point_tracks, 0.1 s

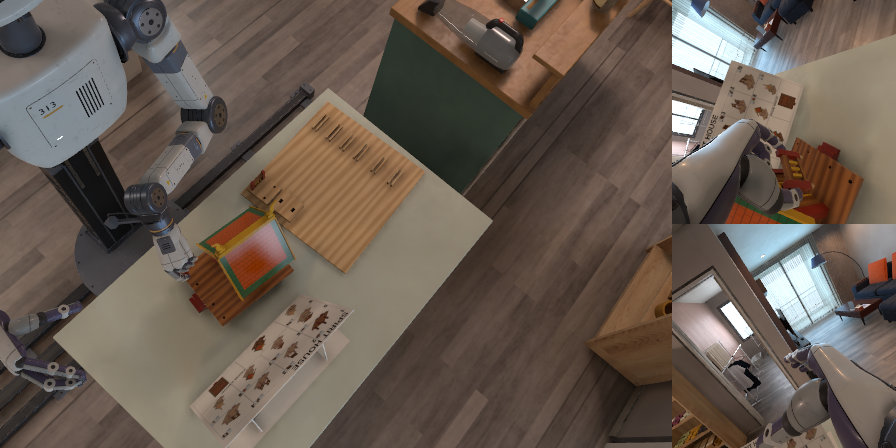R -420 189 910, 89 -2 46, 25 85 -46, 96, tips 15 -12 123, 21 106 124, 4 106 125, -13 107 122, -28 104 102. L -381 99 1412, 17 29 94, -24 -92 32, 35, tips 14 -13 124, 15 -80 125, 7 -45 62, -10 -43 56, -22 -42 51. Base. Camera 1581, 13 -37 -92
0: (-12.2, 348.8, 0.855)
1: (73.4, 307.0, 0.936)
2: (76.2, 375.2, 0.883)
3: (0.015, -0.012, 0.123)
4: (0.021, 0.106, 0.124)
5: (0.004, 0.106, 0.125)
6: (-0.013, 0.107, 0.122)
7: (-0.028, 0.104, 0.102)
10: (160.8, 251.1, 1.299)
11: (181.3, 252.5, 1.421)
12: (184.6, 272.9, 1.403)
13: (0.014, -0.013, 0.124)
14: (0.015, -0.080, 0.125)
15: (0.007, -0.045, 0.062)
16: (-0.010, -0.043, 0.056)
17: (-0.022, -0.042, 0.051)
base: (0.000, 0.000, 0.000)

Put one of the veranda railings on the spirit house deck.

0: (-12.2, 348.8, 0.855)
1: (73.4, 306.9, 0.936)
2: (76.3, 375.1, 0.884)
10: (166.0, 274.6, 1.281)
11: (185.6, 276.1, 1.401)
12: (189.6, 290.9, 1.389)
13: (0.015, -0.032, 0.122)
14: (0.017, -0.062, 0.123)
17: (-0.021, -0.041, 0.051)
